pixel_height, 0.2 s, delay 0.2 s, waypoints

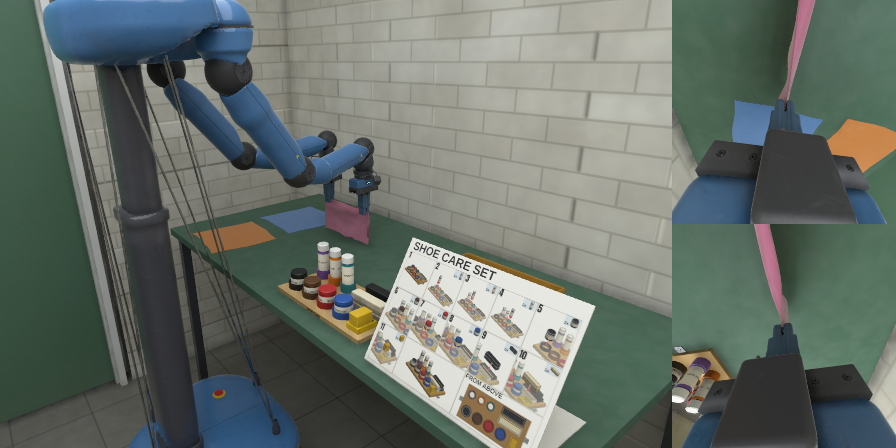R 82 545 1661, 0 100 0, 79 0 62, 2. L -42 543 1821, 1 100 0, -79 0 -62, 2. Base. Camera 680, -1 33 94, 100 3 0

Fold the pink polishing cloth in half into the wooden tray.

R371203155499501500499 L336191157500501500498 B500501500
